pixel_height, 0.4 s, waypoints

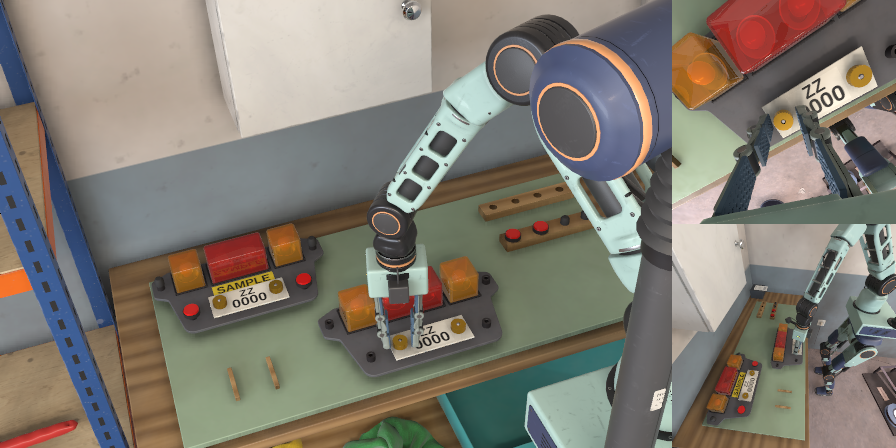R 20 1116 1018, 0 100 1, 100 0 1, 35. Base. Camera 1187, -5 64 76, 100 8 0

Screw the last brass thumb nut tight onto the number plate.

R400334071499413499482 B500500500
